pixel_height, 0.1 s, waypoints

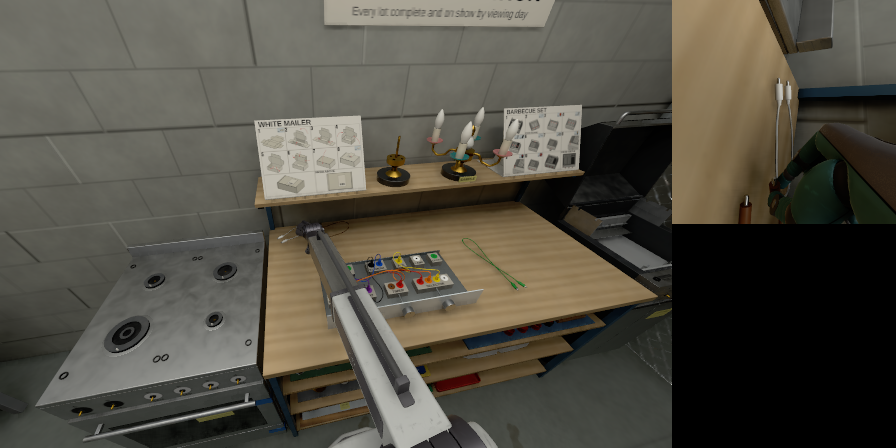R -133 789 922, 33 73 59, -88 2 47, 0, tips 16 41 121, 16 62 122, 7 33 71, -8 29 65, -17 31 57. Base. Camera 825, 0 61 79, 100 0 0

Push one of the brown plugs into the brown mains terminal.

R304240040500502500500t501507497i501493498m500500501r500500499l501500502 B500500500
